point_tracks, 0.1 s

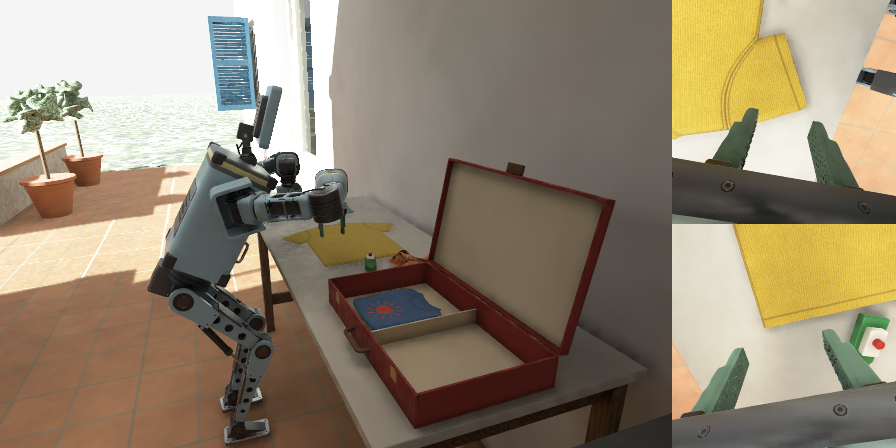R -14 32 1659, 4 95 31, 95 -13 29, 74. L -207 -54 1940, 3 95 30, -95 12 -28, 50. Base. Camera 1480, -3 -95 -31
0: (329.9, 201.3, 1.622)
1: (319.7, 233.0, 1.645)
2: (342.7, 229.6, 1.672)
10: (287.4, 185.0, 1.904)
11: (281.6, 211.9, 1.930)
12: (296.8, 210.1, 1.950)
base: (0.000, 0.000, 0.000)

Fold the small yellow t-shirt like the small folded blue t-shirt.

0: (329.9, 211.2, 1.634)
1: (321.2, 242.3, 1.659)
2: (341.1, 239.2, 1.683)
10: (287.7, 193.5, 1.916)
11: (282.0, 220.2, 1.942)
12: (297.1, 218.3, 1.962)
